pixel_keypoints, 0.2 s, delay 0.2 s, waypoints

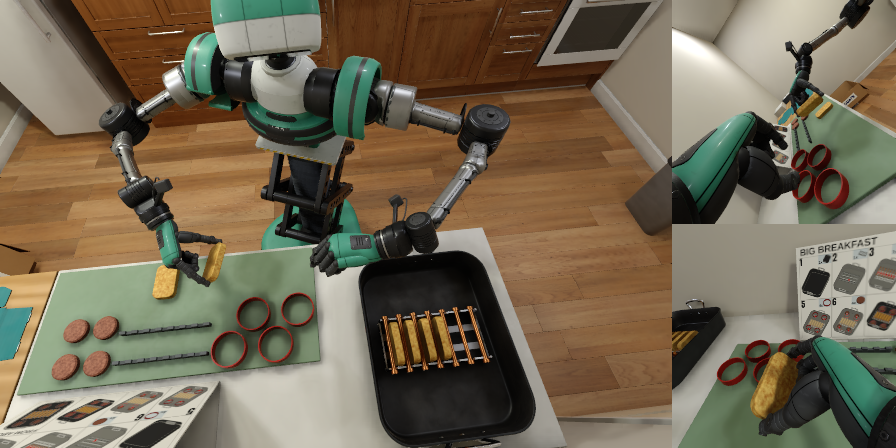R -298 91 765, 72 40 56, -7 85 -52, 65, tips 15 -8 124, 15 100 125, 6 45 64, -10 42 57, -22 41 52. L -24 91 701, -49 59 64, 87 28 41, 22, tips 15 -21 124, 15 -72 126, 7 -44 74, -10 -40 66, -22 -39 59. Base. Camera 846, -2 -51 -86

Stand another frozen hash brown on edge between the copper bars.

R355520500412525468404566477t500511502i500490502m500500500r499499500l500500500 L475480501453532494440524496t500500500i500500500m500501500r500501499l500499500 B500500500
